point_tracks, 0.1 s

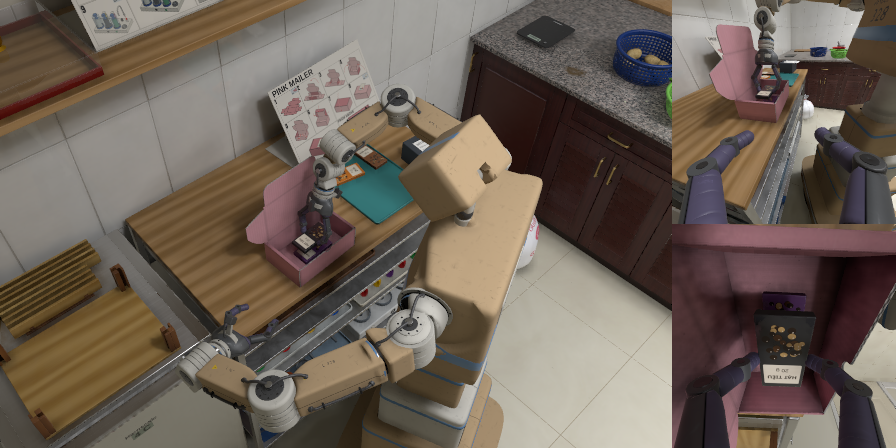R -70 34 1861, -21 80 56, 71 52 -47, 50, tips 0 -35 146, 0 32 146. L -190 226 1564, 49 -41 77, 86 38 -34, 70, tips 0 44 146, 0 -43 147. Base. Camera 1484, 0 -67 -75
0: (319.4, 201.0, 1.793)
1: (302.9, 228.2, 1.878)
2: (319.6, 241.0, 1.844)
3: (0.000, -0.035, 0.146)
4: (0.000, 0.032, 0.146)
10: (227.5, 341.8, 1.472)
11: (272.8, 322.9, 1.549)
12: (242.8, 307.2, 1.580)
13: (0.000, 0.044, 0.146)
14: (0.000, -0.043, 0.147)
base: (0.000, 0.000, 0.000)

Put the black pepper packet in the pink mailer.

0: (320.0, 207.7, 1.816)
1: (305.1, 235.4, 1.897)
2: (318.1, 245.6, 1.871)
3: (0.000, -0.026, 0.144)
4: (0.000, 0.018, 0.143)
10: (227.6, 341.7, 1.472)
11: (272.9, 322.8, 1.549)
12: (243.0, 307.1, 1.580)
13: (0.000, 0.043, 0.147)
